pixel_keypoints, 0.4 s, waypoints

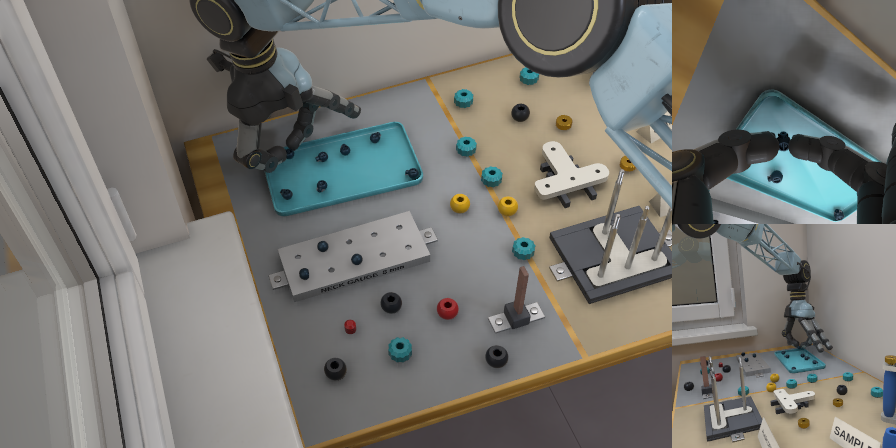R -71 -106 1244, 19 61 77, 66 -65 36, 8, tips 0 -17 158, 30 112 168, 0 14 161, -30 113 166. Base. Camera 1715, -8 -62 -78

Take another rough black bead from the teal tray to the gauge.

R454331462472424468476407468t500501499i500505496m500497498r500500500 B500500500
